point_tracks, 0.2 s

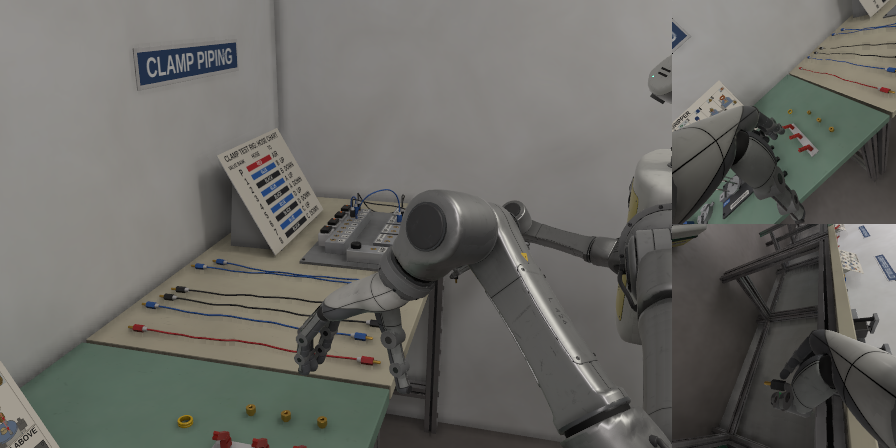R 355 144 1836, -49 60 63, -62 27 -74, 12, tips 15 30 134, 16 70 135, 7 47 80, -11 44 71. L 29 179 776, 1 95 32, 89 13 -43, 104, tips 9 10 133, 25 -112 135, 7 -113 135, -11 -113 131. Base. Camera 1469, -1 -95 -32
0: (482.3, 248.5, 1.760)
1: (458.7, 270.2, 1.848)
2: (453.5, 273.8, 1.824)
3: (0.015, 0.030, 0.134)
4: (0.016, 0.070, 0.135)
5: (0.007, 0.047, 0.080)
6: (-0.011, 0.044, 0.071)
10: (358.3, 278.3, 0.738)
11: (405.4, 379.2, 0.750)
12: (314.5, 356.3, 0.803)
13: (0.009, 0.010, 0.133)
14: (0.025, -0.112, 0.135)
15: (0.007, -0.113, 0.135)
16: (-0.011, -0.113, 0.131)
base: (0.000, 0.000, 0.000)

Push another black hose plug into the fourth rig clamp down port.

0: (481.8, 248.6, 1.761)
1: (457.9, 270.5, 1.847)
2: (453.5, 273.5, 1.827)
3: (0.016, 0.035, 0.134)
4: (0.017, 0.066, 0.135)
10: (358.0, 278.3, 0.738)
11: (405.2, 379.1, 0.750)
12: (314.4, 356.2, 0.803)
